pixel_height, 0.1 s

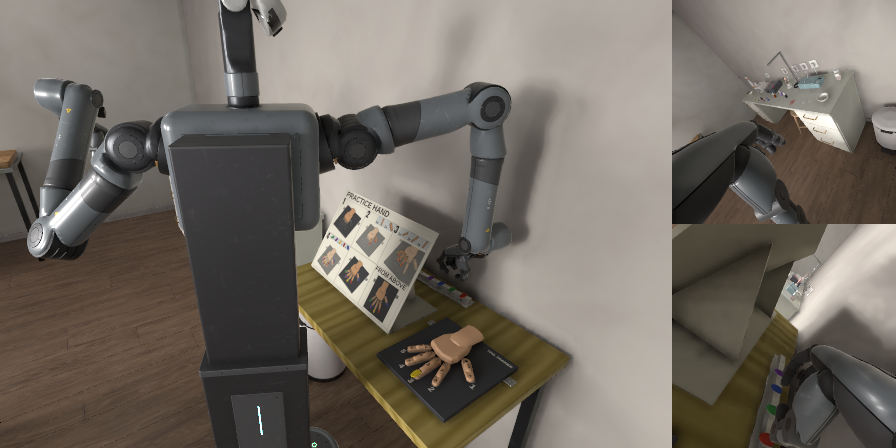R 367 616 967, 6 99 10, -45 -6 89, 12, tips 17 26 107, 26 66 109, 6 44 75, -13 40 67. L -662 275 1028, 0 100 0, 10 0 -99, 96, tips 17 13 122, 29 -106 123, 6 -107 125, -18 -107 121. Base. Camera 716, 0 42 91, 100 0 0

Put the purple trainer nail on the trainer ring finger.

R447268090499500497501t500500500i500501500m500500500r500500500 L105161440 B500500500
